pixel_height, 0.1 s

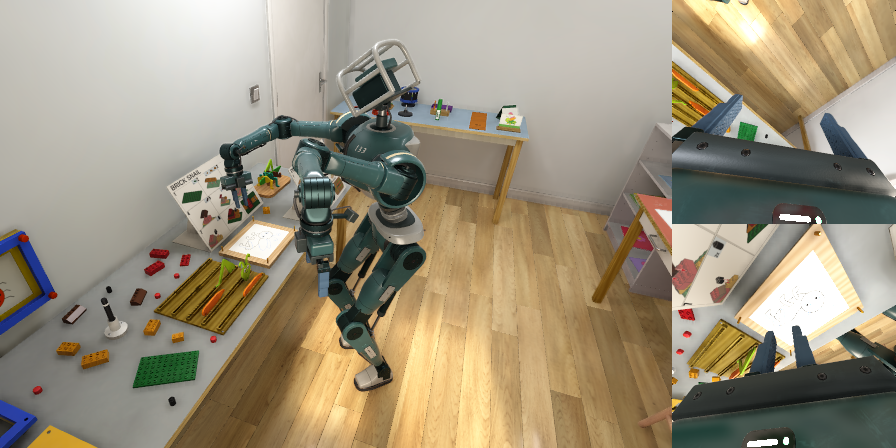R -352 769 1306, 14 97 -19, 78 1 63, 24. L -28 569 663, 0 100 0, 27 0 -96, 110. Base. Camera 932, 2 55 84, 100 -3 0

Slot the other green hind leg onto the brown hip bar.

R237213153497527498500 L315273363
